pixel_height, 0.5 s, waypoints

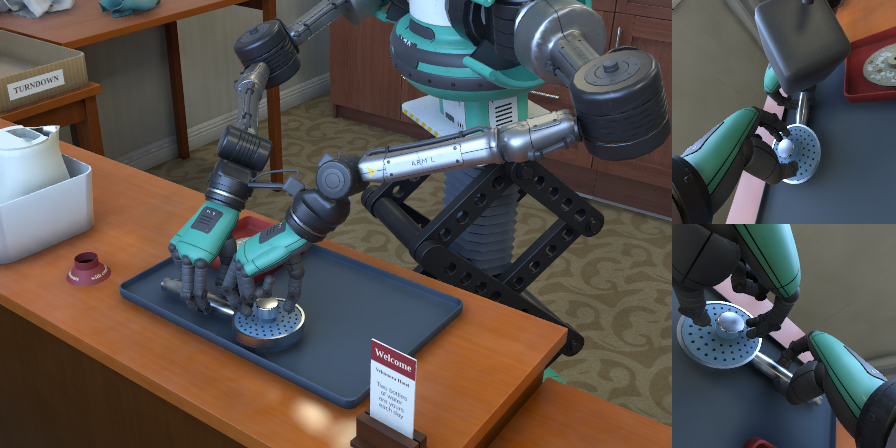R -183 655 1002, -2 100 -1, -54 -2 -84, 19, tips 14 29 124, 21 64 125, 10 63 124, -11 42 56, -22 42 51. L -97 623 943, 0 100 0, 100 0 -1, 40, tips 15 -19 124, 24 -74 126, 6 -74 125, -10 -40 66, -22 -39 59. Base. Camera 680, 0 47 88, 100 1 0

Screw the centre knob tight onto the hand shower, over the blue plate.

R211305013501500500485t508546474i499475490m495478489r500500500l500500500 L265305055500504500477t500487500i500513500m500513500r500500500l500500500 B500500500
